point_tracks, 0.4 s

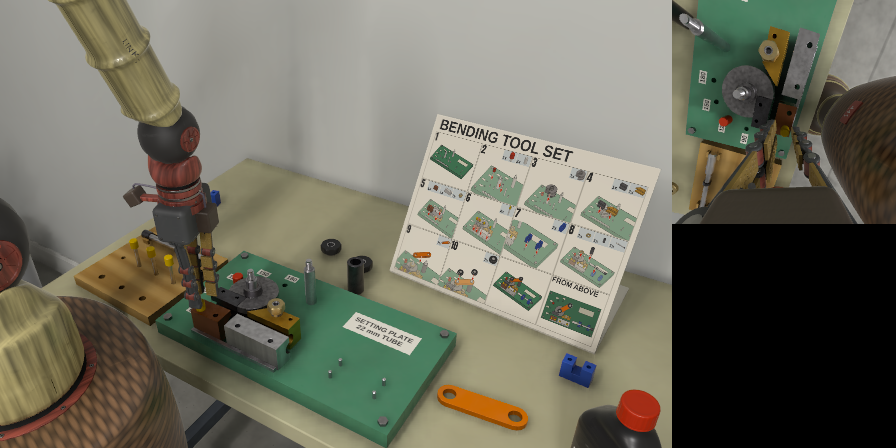R -220 107 1012, 3 83 55, -25 54 -80, 24. Base. Camera 754, -3 -83 -55
0: (186.4, 227.7, 0.945)
1: (204.1, 281.0, 1.030)
2: (192.4, 298.1, 0.994)
base: (0.000, 0.000, 0.000)

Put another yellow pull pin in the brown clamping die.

0: (161.2, 197.8, 0.986)
1: (180.6, 250.9, 1.072)
2: (167.5, 267.6, 1.033)
